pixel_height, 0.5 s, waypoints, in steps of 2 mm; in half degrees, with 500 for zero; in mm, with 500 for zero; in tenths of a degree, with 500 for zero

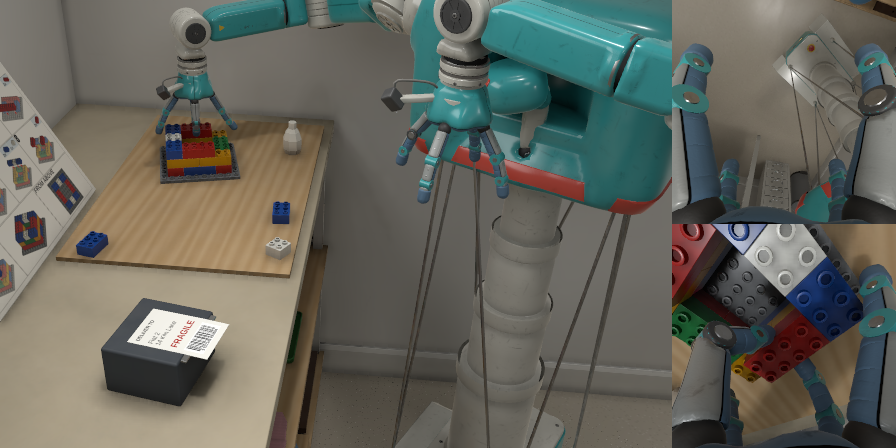R -273 670 1495, -1 100 0, -21 -1 98, 24, tips 0 -18 121, 76 0 122, 0 20 121, -80 0 121. L 166 452 891, 0 100 0, -83 0 56, 126, tips 0 73 123, 73 0 123, 0 -73 123, -73 0 123. Base. Camera 1541, 2 51 86, 100 -4 0

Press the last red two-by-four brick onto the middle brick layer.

R194118446500501498504t500498500i501500500m500501500r499500500 L448172545500500500500 B500500500
